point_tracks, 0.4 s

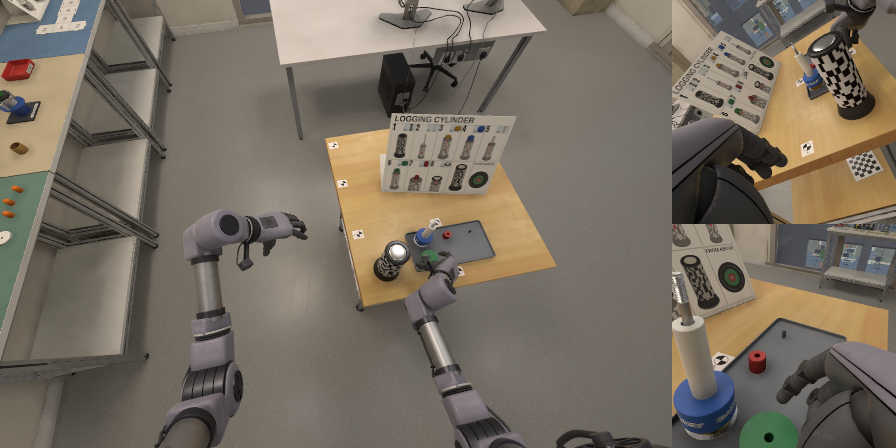R 321 123 885, -21 -6 98, 94 -28 19, 50, tips 15 2 124, 24 91 126, 5 44 74, -11 40 66, -27 37 59. L -145 55 741, 0 41 91, -87 45 -20, 96, tips 15 12 123, 26 -105 124, 5 -106 125, -16 -106 122, -40 -102 103. Base. Head -11 66. Camera 1802, 0 -41 -91
0: (452.7, 267.1, 0.768)
1: (420.6, 262.5, 0.879)
2: (438.8, 256.2, 0.892)
3: (0.015, 0.002, 0.124)
4: (0.024, 0.091, 0.126)
5: (0.005, 0.044, 0.074)
6: (-0.011, 0.040, 0.066)
7: (-0.027, 0.037, 0.059)
10: (274.9, 225.3, 0.631)
11: (265.0, 252.1, 0.729)
12: (302.2, 232.9, 0.752)
13: (0.015, 0.012, 0.123)
14: (0.026, -0.105, 0.124)
15: (0.005, -0.106, 0.125)
16: (-0.016, -0.106, 0.122)
17: (-0.040, -0.102, 0.103)
base: (0.000, 0.000, 0.000)
head: (-0.198, 1.149)

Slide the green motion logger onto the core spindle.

0: (453.1, 265.4, 0.805)
1: (422.3, 261.2, 0.916)
2: (439.5, 255.2, 0.929)
3: (0.015, 0.003, 0.124)
4: (0.024, 0.090, 0.126)
6: (-0.012, 0.040, 0.066)
10: (274.8, 225.3, 0.631)
11: (264.9, 252.1, 0.729)
12: (302.1, 232.9, 0.752)
